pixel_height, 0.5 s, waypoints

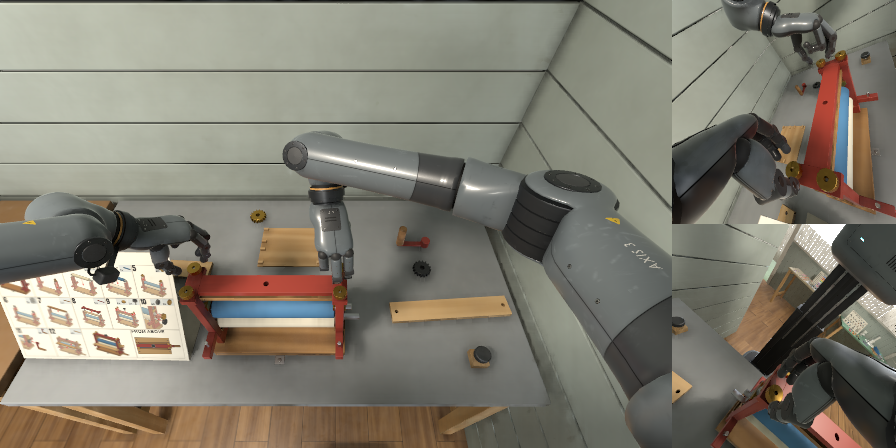R 7 546 350, 0 100 0, 12 0 -99, 35, tips 17 21 124, 26 73 125, 6 73 125, -13 40 67. L -293 540 348, 0 100 0, -73 0 -68, 35, tips 17 -21 124, 26 -73 125, 6 -73 124, -13 -40 67. Base. Head 0 50. Camera 851, 0 77 64, 100 0 0

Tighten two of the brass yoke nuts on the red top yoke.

R338265292500500500499t500500500i500500500m500500500r500500500 L189262310500441499501t500500499i500500500r500500500
